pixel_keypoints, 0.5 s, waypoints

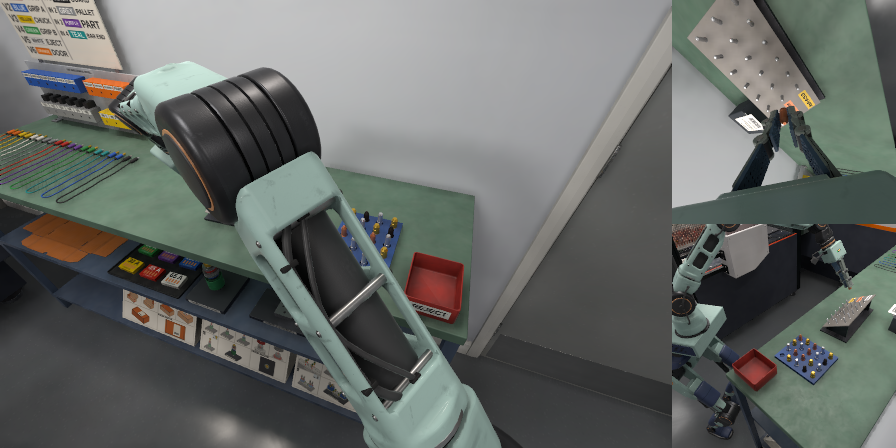R -288 -111 743, 3 24 97, -59 78 -18, 14. Base. Camera 561, 0 -75 -66

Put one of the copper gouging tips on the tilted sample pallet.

R364405538389432530383441534 B500500500
